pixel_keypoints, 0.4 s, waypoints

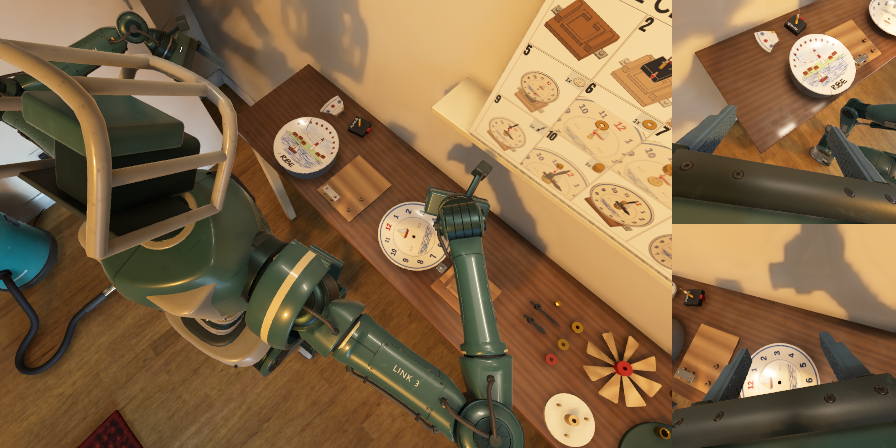R 256 -62 762, 24 -29 93, 95 25 -17, 83. L -321 -386 927, 68 30 67, -5 93 -36, 110. Base. Camera 906, -6 -37 -93

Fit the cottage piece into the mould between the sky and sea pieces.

done
